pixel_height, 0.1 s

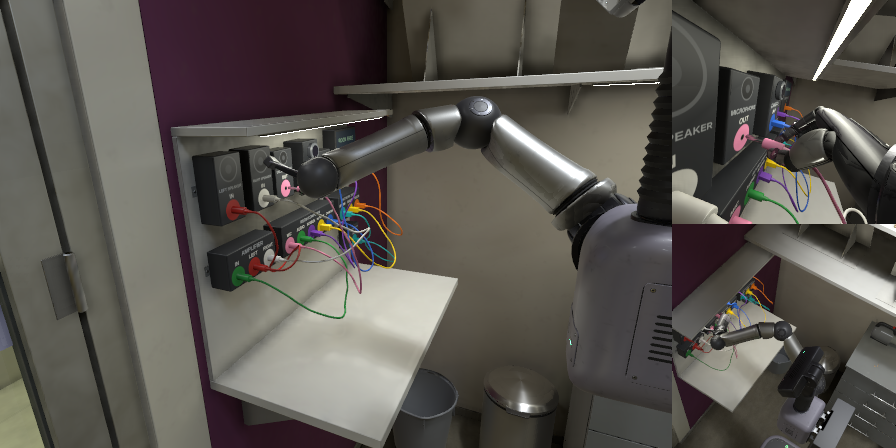R -73 183 862, -43 62 66, 50 -44 74, 3, tips 13 29 104, 13 49 106, 6 38 53, -9 36 47. Base. Camera 534, -1 30 96, 100 4 0

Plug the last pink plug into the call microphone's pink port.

R304188351500501500498t501507498i502491497m500500500r500500500 B500500500
